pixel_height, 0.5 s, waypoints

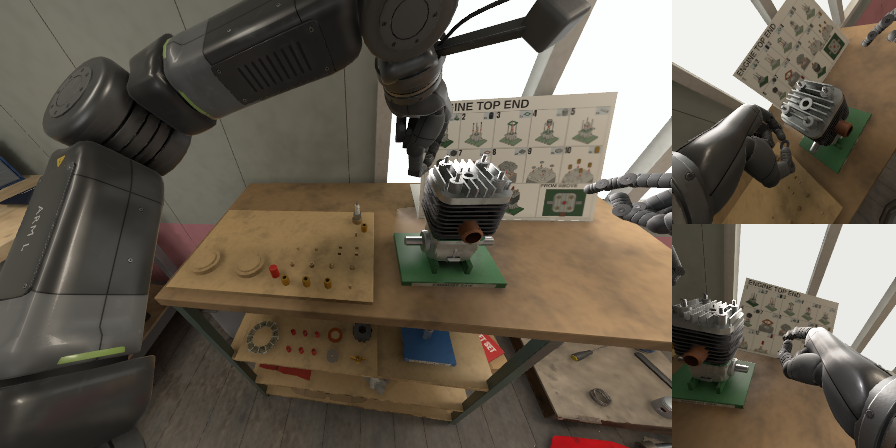R 359 230 232, -32 82 47, 30 -38 87, 0, tips 33 78 94, 29 110 121, 5 40 64, -10 38 59, -22 37 55. L 121 170 321, -1 100 0, -55 -1 -83, 5, tips 18 -32 107, 19 -60 108, 6 -44 68, -10 -42 60, -22 -40 54. Base. Head 25 30. Camera 409, -5 64 77, 100 8 0

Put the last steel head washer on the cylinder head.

R609228179t500501500i500500500m500500500r500499500l500500500 L460167243501482500497t500499499i500505498m500500500r500500500l500500500 B500500500
